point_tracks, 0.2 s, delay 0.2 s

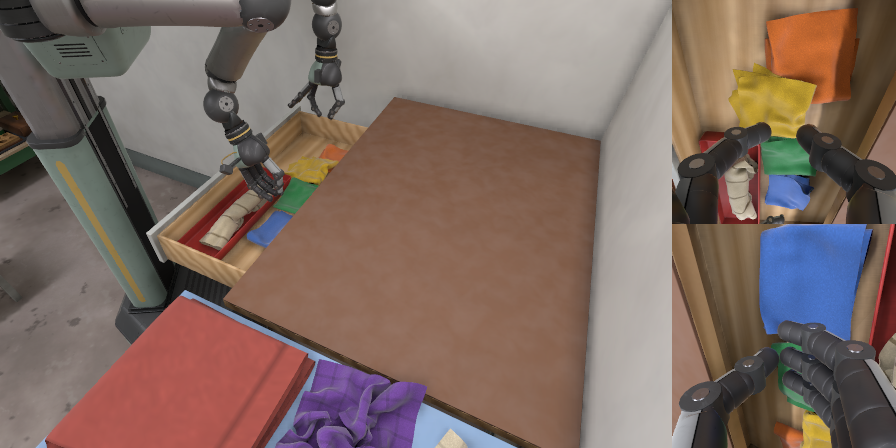R -155 -86 999, 44 77 46, -78 8 62, 0, tips 0 -13 145, 23 5 147, 0 4 147, -23 5 147. L -33 -324 1157, -4 79 61, 89 30 -33, 19, tips 0 19 145, 23 -103 129, 0 -18 147, -23 -101 131. Base. Camera 1429, -2 -71 -70
0: (247.5, 147.7, 0.944)
1: (276.1, 188.3, 0.992)
2: (270.6, 189.4, 1.005)
3: (0.000, -0.013, 0.145)
4: (0.023, 0.005, 0.147)
5: (0.000, 0.004, 0.147)
6: (-0.023, 0.005, 0.147)
10: (324.8, 69.2, 1.084)
11: (329.8, 113.0, 1.151)
12: (317.8, 110.1, 1.164)
13: (0.000, 0.019, 0.145)
14: (0.023, -0.103, 0.129)
15: (0.000, -0.018, 0.147)
16: (-0.023, -0.101, 0.131)
base: (0.000, 0.000, 0.000)

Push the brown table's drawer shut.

0: (248.2, 156.3, 0.963)
1: (278.4, 195.0, 1.005)
2: (273.3, 196.4, 1.018)
3: (0.000, -0.008, 0.144)
4: (0.023, 0.003, 0.146)
5: (0.000, 0.003, 0.145)
6: (-0.023, 0.002, 0.146)
10: (324.8, 69.2, 1.084)
11: (330.0, 113.0, 1.151)
12: (317.7, 110.1, 1.164)
13: (0.000, 0.020, 0.145)
15: (0.000, -0.019, 0.147)
16: (-0.023, -0.103, 0.129)
